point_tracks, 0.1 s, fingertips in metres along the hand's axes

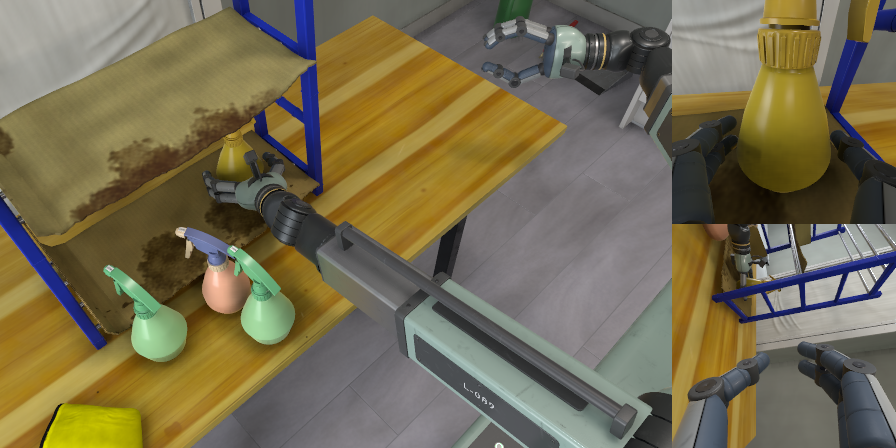R 269 -292 994, -99 -3 17, -9 -73 -68, 30, tips 0 -25 145, 12 23 146, -12 23 147. L -182 -103 1092, -48 -41 77, 86 -40 32, 103, tips 0 60 146, 12 -59 147, -12 -59 147. Camera 874, -2 -62 -79
0: (565.0, 51.4, 0.974)
1: (490.2, 66.2, 1.011)
2: (492.8, 39.0, 0.977)
3 thumb: (0.000, -0.025, 0.145)
4 index: (0.012, 0.023, 0.146)
5 middle: (-0.012, 0.023, 0.147)
10: (263.0, 192.2, 0.999)
11: (267.7, 156.7, 1.112)
12: (208.4, 180.9, 1.073)
13 thumb: (0.000, 0.060, 0.146)
14 index: (0.012, -0.059, 0.147)
15 middle: (-0.012, -0.059, 0.147)

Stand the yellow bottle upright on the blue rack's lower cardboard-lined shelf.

0: (565.1, 51.5, 0.974)
1: (490.3, 66.2, 1.011)
2: (492.9, 39.1, 0.977)
10: (266.1, 195.9, 0.994)
11: (270.6, 159.8, 1.106)
12: (211.0, 184.4, 1.067)
13 thumb: (0.000, 0.061, 0.145)
